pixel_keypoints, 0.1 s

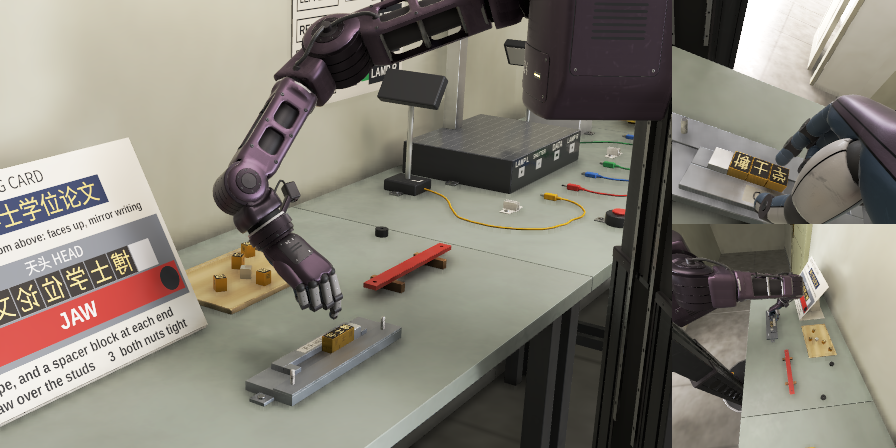R -19 116 1504, 19 84 51, 71 24 -66, 15, tips 13 20 104, 13 59 105, 6 37 62, -8 34 55, -17 33 50. Base. Camera 1448, 3 -95 -31

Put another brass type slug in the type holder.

R454488528468593521479604520t500500500i500500500m500500500r500500500l500500500 B500500500
